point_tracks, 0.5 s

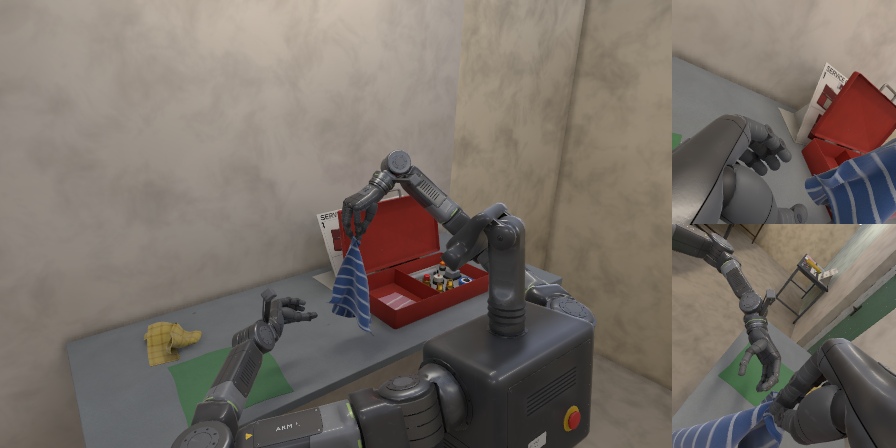R 57 31 1200, -16 97 20, -79 0 -61, 0, tips 9 40 124, 18 43 123, 4 53 128, -13 47 122, -28 49 109. L -76 222 1177, 80 6 59, 56 27 -78, 44, tips 15 -17 124, 21 -77 125, 4 -77 125, -13 -77 121, -28 -79 109. Base. Camera 782, -1 -94 -34
0: (364.4, 190.2, 1.176)
1: (359.5, 234.8, 1.206)
2: (353.7, 234.9, 1.194)
3: (0.009, 0.040, 0.124)
4: (0.018, 0.043, 0.123)
5: (0.004, 0.053, 0.128)
6: (-0.013, 0.047, 0.122)
7: (-0.028, 0.049, 0.109)
10: (263.9, 311.5, 1.106)
11: (311.9, 314.3, 1.152)
12: (299.3, 303.7, 1.202)
13: (0.015, -0.017, 0.124)
14: (0.021, -0.077, 0.125)
15: (0.004, -0.077, 0.125)
16: (-0.013, -0.077, 0.121)
17: (-0.028, -0.079, 0.109)
base: (0.000, 0.000, 0.000)

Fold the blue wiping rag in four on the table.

0: (364.5, 190.2, 1.176)
1: (359.6, 234.8, 1.206)
2: (353.8, 234.9, 1.194)
3: (0.018, 0.062, 0.115)
4: (0.019, 0.036, 0.120)
5: (0.005, 0.043, 0.122)
10: (274.7, 301.8, 1.129)
11: (321.5, 305.3, 1.174)
12: (308.8, 295.2, 1.225)
16: (-0.013, -0.078, 0.121)
